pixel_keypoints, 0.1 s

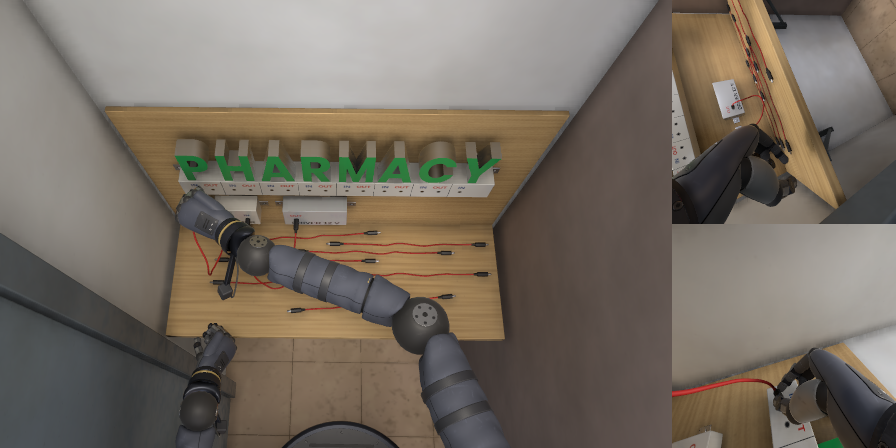R -288 -42 1084, -26 -41 87, -86 -31 -40, 0, tips 14 36 124, 17 57 125, 7 46 63, -11 43 56, -22 42 51. L -298 258 1213, -60 -30 74, -76 51 -41, 10, tips 15 -29 124, 15 -64 125, 7 -44 74, -10 -40 66, -21 -39 60. Base. Camera 1287, 0 -39 -92

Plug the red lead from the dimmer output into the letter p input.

R362499502363465501356462504t502509497i501491497m500500500r500500500l500500501 L394705500363673499376660501i500500500m500500500r500499500l500500500 B500500500
